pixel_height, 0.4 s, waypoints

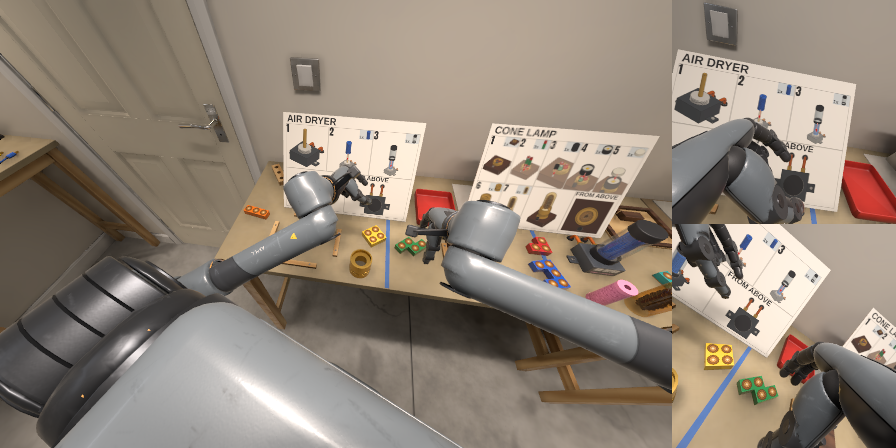R 219 448 298, 0 100 0, 26 0 97, 76, tips 17 0 124, 28 93 125, 6 93 125, -13 40 67. L 75 417 437, 71 69 14, 19 0 -98, 29, tips 16 -15 123, 26 -77 125, 6 -44 74, -13 -40 66. Base. Head 28 52. Camera 587, 0 79 62, 100 0 0

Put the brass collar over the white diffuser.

R427241139500500500501t500500500i500500500m500500500r500500501 L363191170500500500499t500500500i500500500m500500500r500500500 B465497616
